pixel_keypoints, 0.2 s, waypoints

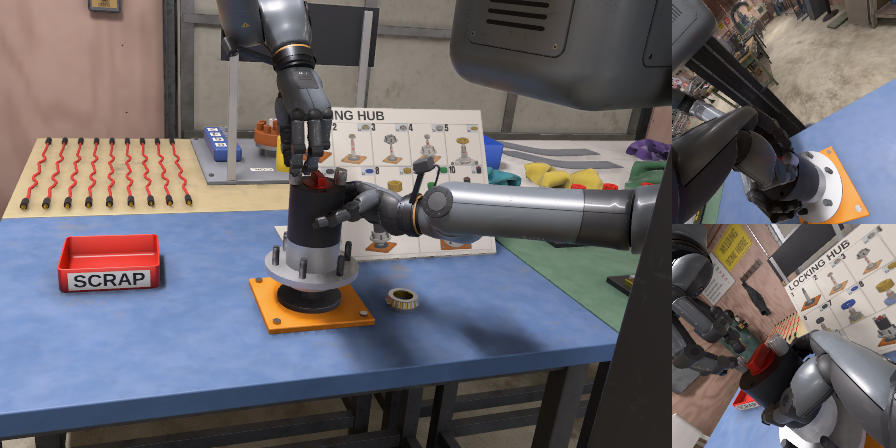R -29 -21 991, -97 22 -7, -15 -37 92, 77, tips 17 1 124, 28 94 125, 6 95 125, -17 93 121. L -61 -93 952, -8 93 37, -43 -36 82, 25, tips 17 -26 124, 25 -68 125, 6 -67 125, -13 -40 67. Base. Camera 505, 8 -93 -36

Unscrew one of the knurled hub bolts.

R555451501485493508478464494t503543495i499475499m500486499r499494500 L465285502461400506458413496t500501500i500500500m500500500r500500500 B500500500
